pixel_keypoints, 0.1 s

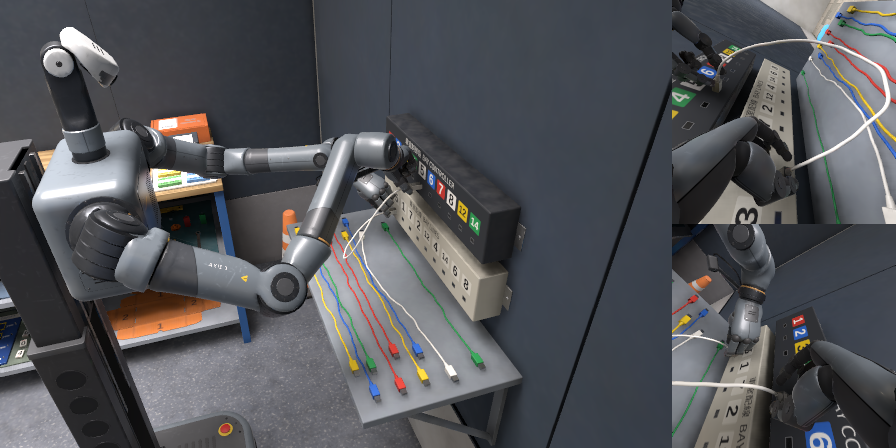R 175 -98 1207, 52 62 58, 4 -70 71, 11, tips 17 27 123, 25 66 125, 6 44 74, -13 40 66. L 138 -41 1415, 51 63 58, -56 -26 78, 11, tips 17 -27 124, 25 -66 125, 6 -44 75, -13 -40 66. Base. Camera 870, -4 -83 -55

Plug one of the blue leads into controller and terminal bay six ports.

R543388499567447496567432500t500500500i499500500m500499500r500500499 L524435499542475496547478501t500500500i500501500m500500500r500500500 B500500500
